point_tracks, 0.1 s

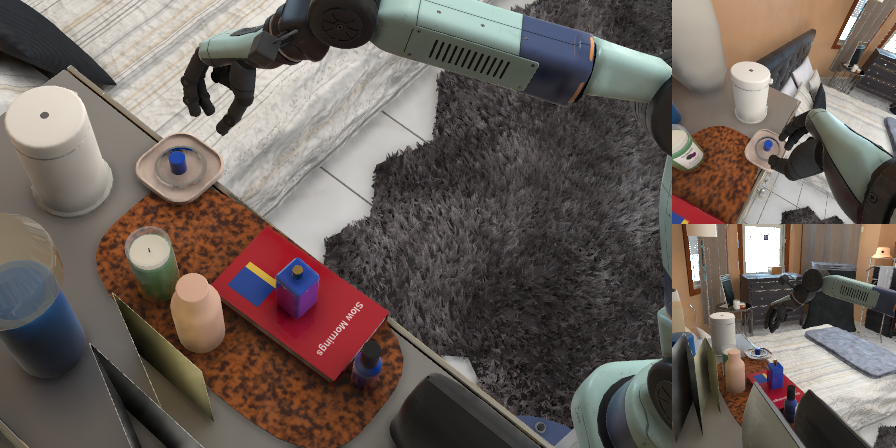R -146 -132 998, -27 73 63, -83 -51 23, 22, tips 22 30 125, 21 72 125, 4 63 125, -10 40 65, -21 39 60. Camera 931, 6 -49 -87
0: (234.0, 27.4, 0.922)
1: (228.4, 122.6, 0.993)
2: (200.7, 105.8, 1.003)
3: (0.022, 0.030, 0.125)
4: (0.021, 0.072, 0.125)
5: (0.004, 0.063, 0.125)
6: (-0.010, 0.040, 0.065)
7: (-0.021, 0.039, 0.060)

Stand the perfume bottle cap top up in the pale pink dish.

0: (281.3, 3.6, 0.898)
1: (267.2, 105.8, 0.960)
2: (238.1, 88.6, 0.970)
3: (0.021, 0.030, 0.125)
4: (0.022, 0.072, 0.125)
